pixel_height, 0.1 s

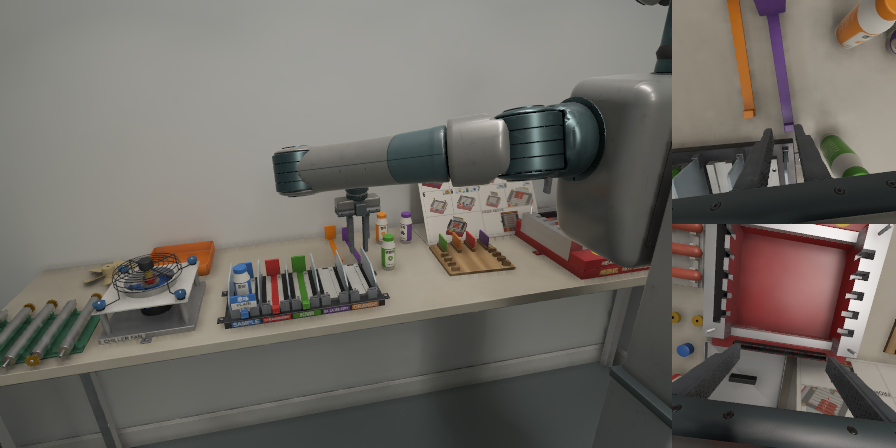R 738 432 1274, 0 100 0, -98 0 -18, 128. L 40 542 1124, 0 100 0, 97 0 22, 32. Base. Camera 601, -2 38 93, 100 6 0

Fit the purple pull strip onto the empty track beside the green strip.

R565186169500500500500 L359248055 B500500500
